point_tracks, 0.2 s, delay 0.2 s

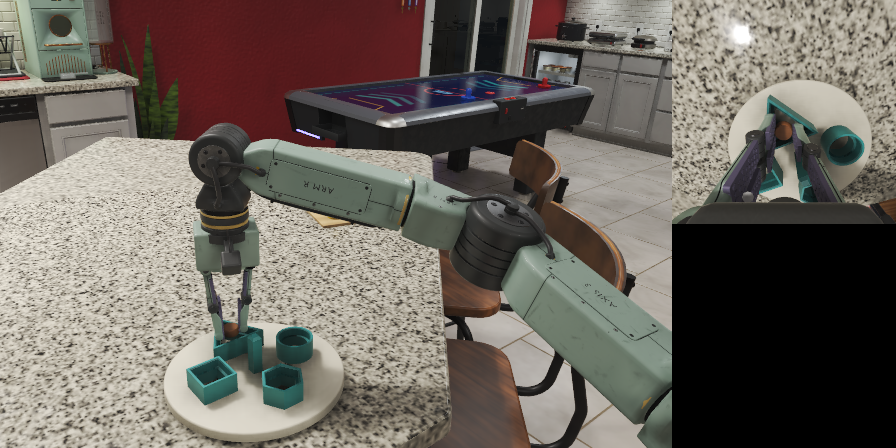R -151 137 833, -2 92 39, 97 -8 24, 21. Base. Camera 514, 2 -92 -38
0: (225.3, 242.7, 0.787)
1: (214.9, 320.5, 0.829)
2: (243.8, 317.2, 0.838)
base: (0.000, 0.000, 0.000)

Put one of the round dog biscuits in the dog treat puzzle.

0: (225.7, 242.4, 0.788)
1: (209.5, 320.9, 0.827)
2: (249.1, 316.6, 0.840)
